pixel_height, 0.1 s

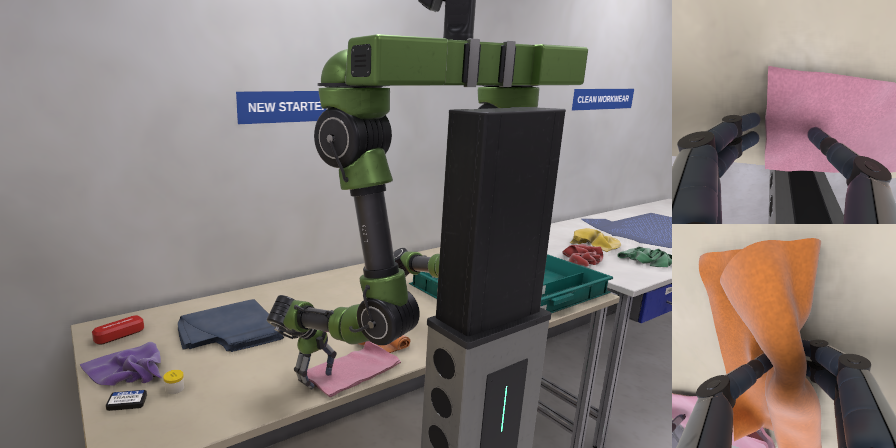R 120 790 1520, -24 96 -15, 82 29 50, 14, tips 0 -15 144, 12 16 145, -12 15 145. L -47 789 1193, 13 99 -1, 77 -10 64, 52, tips 0 35 145, 12 -34 147, -12 -35 147. Base. Camera 815, 0 28 96, 100 0 0

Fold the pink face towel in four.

R369321024500500500486t500508497i500493498m500495499 L318377018500500500492t500495500i500504500m500504500 B500500500
